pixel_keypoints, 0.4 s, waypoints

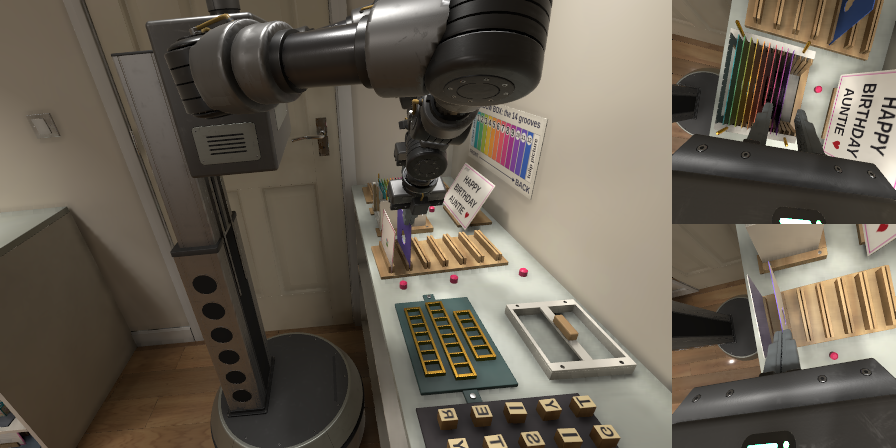R 170 -12 778, 3 56 83, 99 -10 3, 0. L 224 -136 987, 6 61 79, 100 -9 0, 32. Base. Camera 515, -8 -88 -47

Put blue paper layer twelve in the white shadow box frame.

R582347429 L586357606587404593573405593
